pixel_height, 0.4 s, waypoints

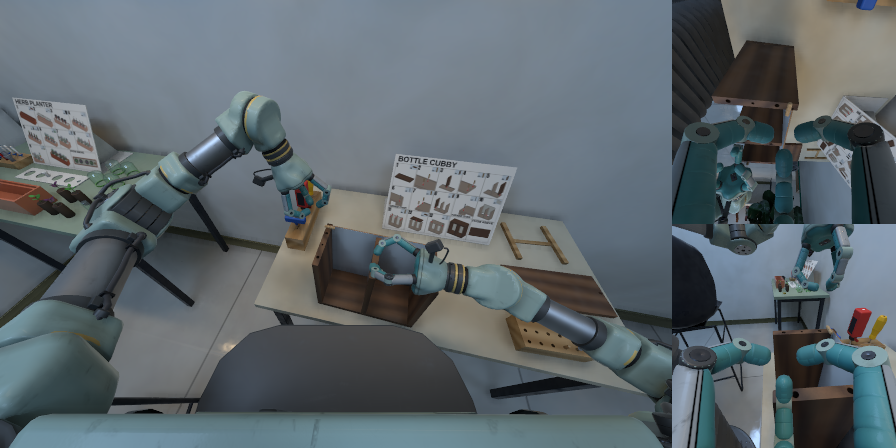R 81 433 265, -93 15 32, 35 50 79, 30, tips 0 -23 133, 20 11 133, -20 12 133. L -57 404 404, 39 92 -8, -33 22 92, 24, tips 0 20 133, 17 -10 132, -17 -10 132. Base. Head 0 49. Camera 728, 0 75 66, 100 0 0

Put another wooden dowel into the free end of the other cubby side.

R371261295500500500499t500500500i500500500m500500500 L323213304518547529499t500500500i500499500m500500500 B500500500
